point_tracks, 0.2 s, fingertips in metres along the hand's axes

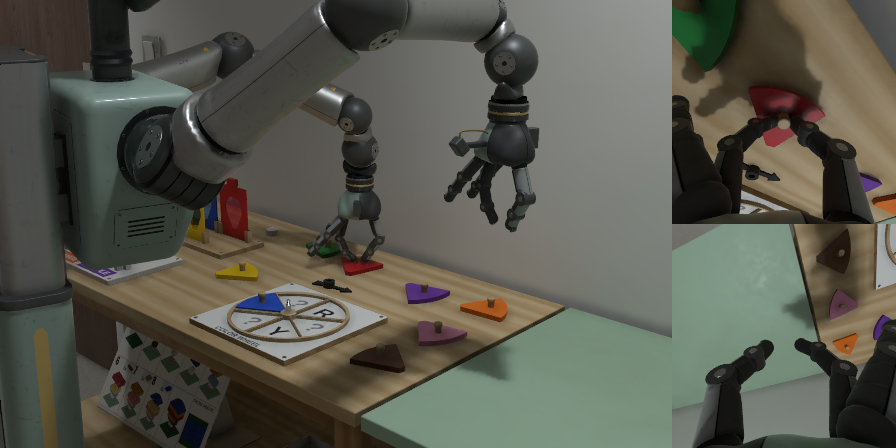R 251 -12 1371, 0 96 29, -51 -25 83, 24, tips 0 -21 145, 23 102 130, 0 20 147, -23 102 130. L 50 67 1956, 0 96 29, 99 4 -13, 11, tips 0 15 145, 23 -100 131, 0 -14 147, -23 -100 131. Base. Camera 664, 0 -96 -29
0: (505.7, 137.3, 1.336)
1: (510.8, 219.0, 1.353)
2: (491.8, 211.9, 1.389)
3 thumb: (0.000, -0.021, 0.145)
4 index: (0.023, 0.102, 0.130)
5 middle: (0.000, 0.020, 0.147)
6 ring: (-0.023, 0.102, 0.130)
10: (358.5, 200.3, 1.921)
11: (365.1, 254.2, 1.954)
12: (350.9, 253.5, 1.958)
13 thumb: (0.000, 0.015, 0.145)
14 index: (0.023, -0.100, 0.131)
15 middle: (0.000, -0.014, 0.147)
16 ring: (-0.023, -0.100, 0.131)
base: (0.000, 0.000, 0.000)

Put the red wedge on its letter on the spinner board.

0: (505.6, 137.3, 1.336)
1: (510.8, 218.9, 1.353)
2: (491.8, 211.9, 1.389)
3 thumb: (0.000, -0.022, 0.145)
4 index: (0.023, 0.102, 0.129)
6 ring: (-0.023, 0.102, 0.129)
10: (358.2, 191.1, 1.908)
11: (362.3, 245.4, 1.942)
12: (353.0, 245.0, 1.944)
13 thumb: (0.000, 0.010, 0.143)
14 index: (0.023, -0.094, 0.136)
15 middle: (0.000, -0.006, 0.144)
16 ring: (-0.023, -0.094, 0.136)
